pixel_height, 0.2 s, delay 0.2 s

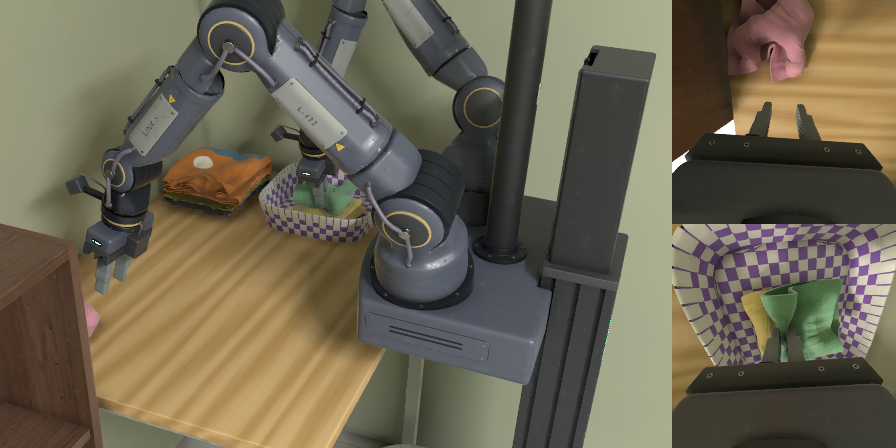R -7 807 1617, 9 97 24, 35 -26 90, 9. L -342 739 1159, -25 96 10, 43 2 90, 35. Base. Camera 866, 1 48 88, 100 -3 0

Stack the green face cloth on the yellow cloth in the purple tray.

R320199051497500501496 L110278127500500500500 B500500500
